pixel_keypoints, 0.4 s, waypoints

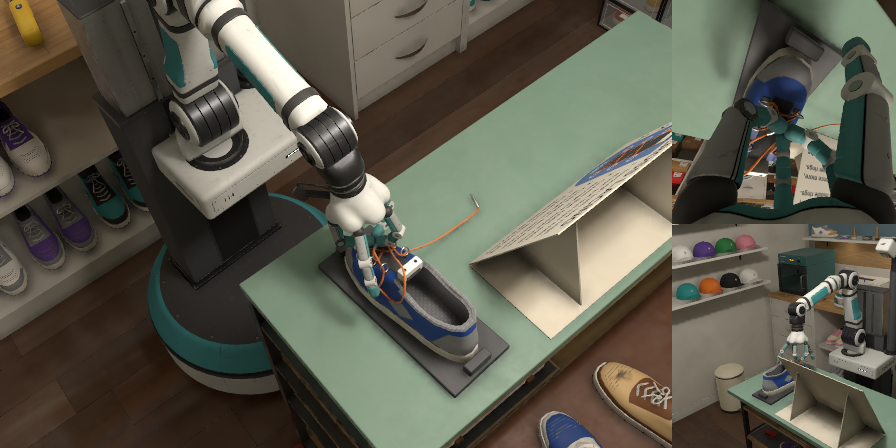R 66 30 1214, 31 60 73, 92 -38 -8, 2, tips 0 -7 132, 94 -30 143, 5 5 131, -8 9 135, -93 -30 143. Base. Camera 1114, -8 -58 -81

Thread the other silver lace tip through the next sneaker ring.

R514457503531528501540521502t500502498i500500500m499500499r505496496l500500500 B500500500
